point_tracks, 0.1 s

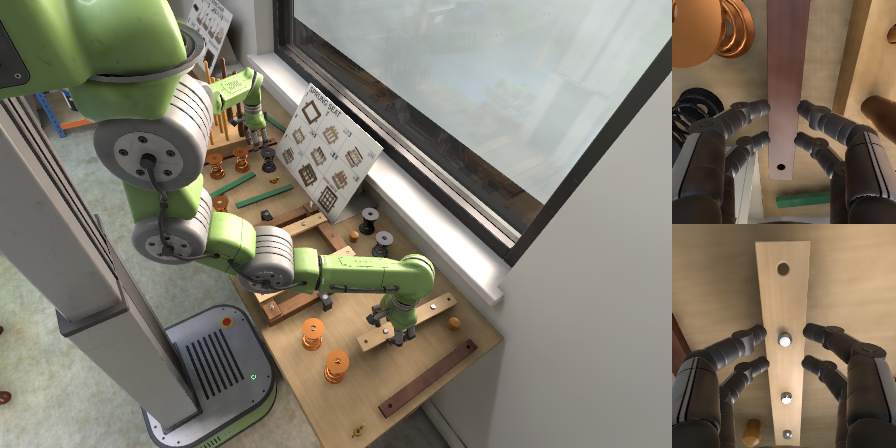R 139 274 942, -9 66 75, -48 -69 55, 33, tips 19 -23 146, 18 26 146, -18 26 146, -18 -24 146. L -305 -304 1390, -8 65 75, -54 -66 51, 23, tips 18 19 146, 18 -20 146, -18 -21 146, -18 18 146. Base. Camera 911, 9 -66 -75
0: (399.0, 306.0, 0.853)
1: (394.5, 337.4, 0.928)
2: (382.9, 320.1, 0.957)
3: (0.019, -0.023, 0.146)
4: (0.018, 0.026, 0.146)
5: (-0.018, 0.026, 0.146)
6: (-0.018, -0.024, 0.146)
10: (252.6, 116.2, 1.300)
11: (252.9, 140.6, 1.401)
12: (257.8, 146.8, 1.379)
13: (0.018, 0.019, 0.146)
14: (0.018, -0.020, 0.146)
15: (-0.018, -0.021, 0.146)
16: (-0.018, 0.018, 0.146)
base: (0.000, 0.000, 0.000)

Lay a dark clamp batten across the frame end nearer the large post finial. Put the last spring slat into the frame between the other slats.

0: (403.7, 296.2, 0.818)
1: (396.8, 327.2, 0.897)
2: (388.0, 314.3, 0.918)
3: (0.019, 0.003, 0.134)
4: (0.018, -0.013, 0.127)
5: (-0.018, -0.014, 0.127)
6: (-0.018, 0.015, 0.127)
10: (251.6, 105.1, 1.267)
11: (252.7, 132.0, 1.365)
12: (256.0, 136.1, 1.350)
13: (0.018, -0.009, 0.132)
14: (0.018, 0.018, 0.125)
15: (-0.018, 0.019, 0.125)
16: (-0.018, -0.018, 0.125)
